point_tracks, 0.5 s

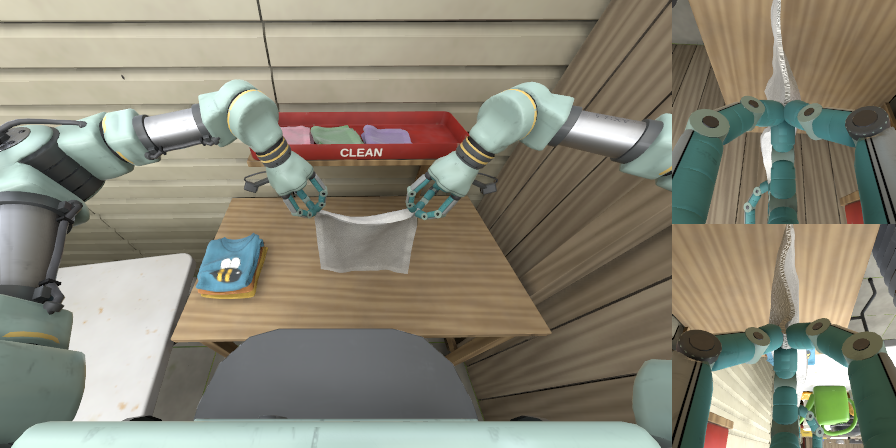R 191 -34 526, -38 58 72, -54 49 -68, 3, tips 0 -9 142, 8 5 143, -8 6 143. L -52 -36 527, 37 59 71, -53 -50 69, 0, tips 0 8 143, 6 -4 143, -6 -4 142. Base. Head 0 48. Camera 701, 0 -67 -75
0: (455.2, 169.9, 0.440)
1: (417.7, 206.3, 0.534)
2: (414.8, 210.6, 0.519)
3: (0.000, -0.009, 0.142)
4: (0.008, 0.005, 0.143)
5: (-0.008, 0.006, 0.143)
10: (285.7, 168.8, 0.442)
11: (310.8, 205.8, 0.534)
12: (314.7, 209.7, 0.520)
13: (0.000, 0.008, 0.143)
14: (0.006, -0.004, 0.143)
15: (-0.006, -0.004, 0.142)
base: (0.000, 0.000, 0.000)
head: (0.000, 0.838)

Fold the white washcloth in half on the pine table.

0: (440.2, 161.7, 0.507)
1: (410.0, 190.1, 0.615)
2: (403.9, 198.7, 0.584)
3: (0.000, 0.015, 0.126)
4: (-0.023, -0.013, 0.113)
5: (0.023, -0.013, 0.114)
10: (292.3, 160.7, 0.508)
11: (311.2, 189.1, 0.616)
12: (320.2, 198.3, 0.583)
13: (0.000, -0.015, 0.126)
14: (-0.025, 0.014, 0.112)
15: (0.023, 0.014, 0.114)
